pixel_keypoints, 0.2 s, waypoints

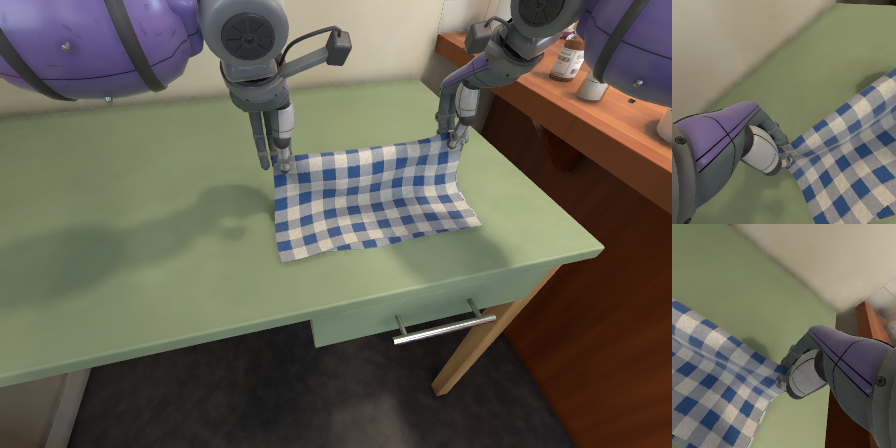R 188 -135 491, 4 78 62, -23 -60 77, 0, tips 16 44 122, 20 59 125, 4 57 125, -12 53 122. L -77 -90 447, 3 78 62, 19 61 -77, 2, tips 16 -42 123, 21 -58 125, 4 -58 125, -12 -54 122. Base. Head 6 46. Camera 1147, 0 -70 -72

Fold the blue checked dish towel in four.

R619271576606386571601379568t502517492i500485494m500493497r500500500 L437295587449418581448410571t502481492i499514495m500506498r500499500 B500500500 E499500
